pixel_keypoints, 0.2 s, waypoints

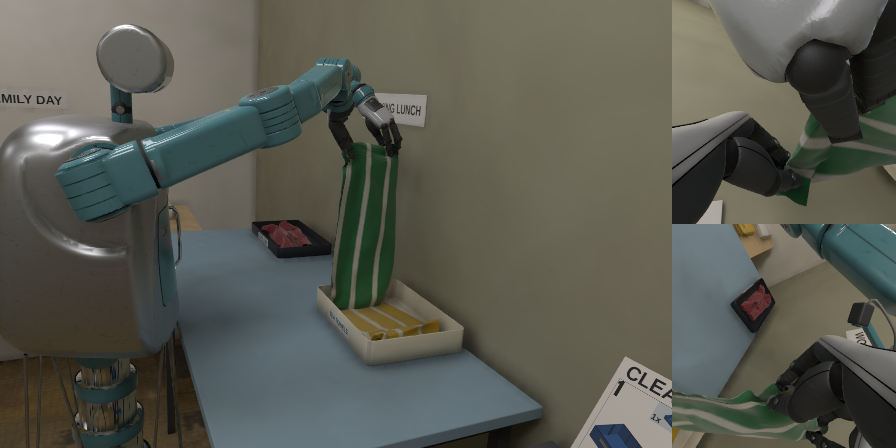R 33 -174 1286, 37 87 31, -20 -25 95, 0, tips 13 38 124, 19 51 125, 1 50 127. L 136 -187 1325, 35 81 46, -53 -23 81, 0, tips 15 -36 126, 20 -52 126, 4 -50 126. Base. Camera 551, 5 -97 -24

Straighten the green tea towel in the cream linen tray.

R495330500513399499511398499t505527488i500485493m503488493 L538329499551393499556395499t503468486i499521490m501510495 B500500500
